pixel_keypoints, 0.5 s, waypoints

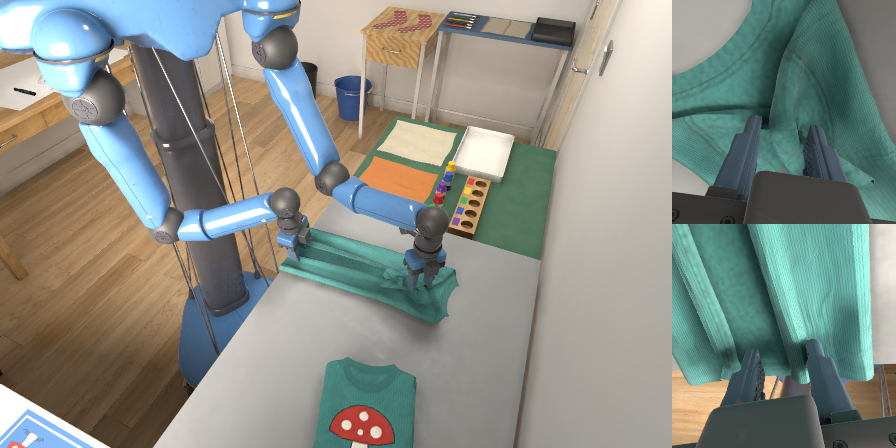R -109 78 1273, 8 59 80, -40 76 -52, 38. L 225 159 1177, -1 73 68, -94 23 -26, 38. Base. Camera 958, 1 -73 -68

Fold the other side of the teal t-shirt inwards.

R457498503469517506459545506 L595535503576586502598576504 B500500500
